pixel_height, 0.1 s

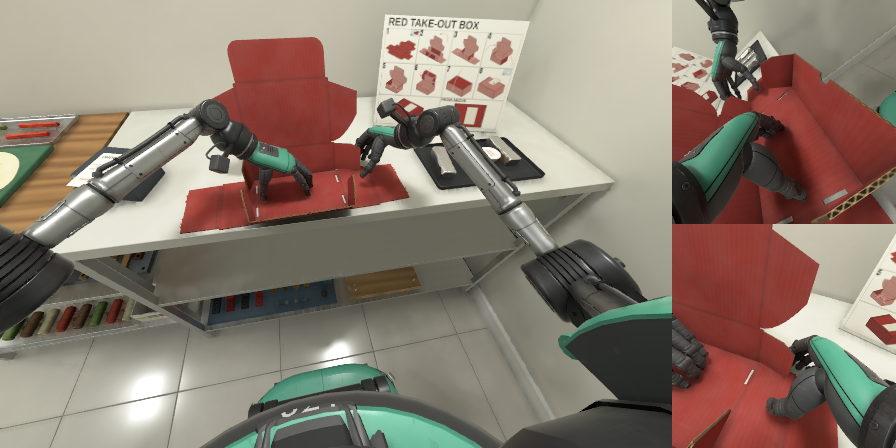R 72 387 498, -46 88 -9, -22 -2 98, 61, tips 15 9 124, 21 85 125, 4 85 125, -12 85 122, -27 84 111. L -115 413 410, 2 100 1, -98 2 -20, 94, tips 15 8 124, 21 -101 125, 4 -102 125, -12 -102 122, -28 -101 104. Base. Head -11 46. Camera 429, 2 79 61, 100 -2 0

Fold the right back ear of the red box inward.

R357170042499499500499t500500500i500499500m500500500r500500500l499503499 L285194010499500501501t501499501i500500500m500497500r500500500l500500500 B500500500 E499500
